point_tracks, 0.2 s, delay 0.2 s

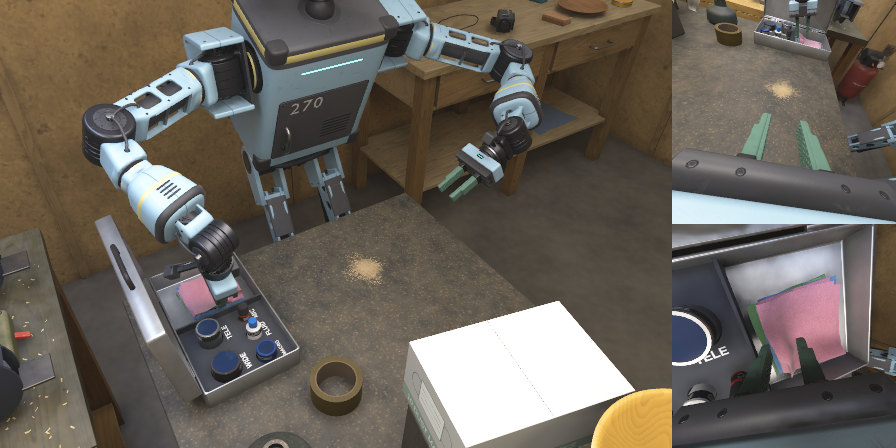R -256 153 1167, -15 56 81, -48 -76 43, 32. L 272 -79 1303, -76 65 -3, -50 -56 66, 34. Base. Camera 930, 0 -76 -65
0: (214.8, 266.6, 1.070)
1: (221.1, 304.0, 1.156)
2: (211.8, 284.4, 1.179)
10: (485.6, 157.9, 1.307)
11: (440.9, 184.2, 1.321)
12: (455.3, 195.9, 1.286)
base: (0.000, 0.000, 0.000)

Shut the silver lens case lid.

0: (216.0, 256.7, 1.046)
1: (222.5, 296.1, 1.132)
2: (212.7, 276.3, 1.154)
10: (485.6, 157.8, 1.307)
11: (440.9, 184.2, 1.321)
12: (455.3, 195.9, 1.285)
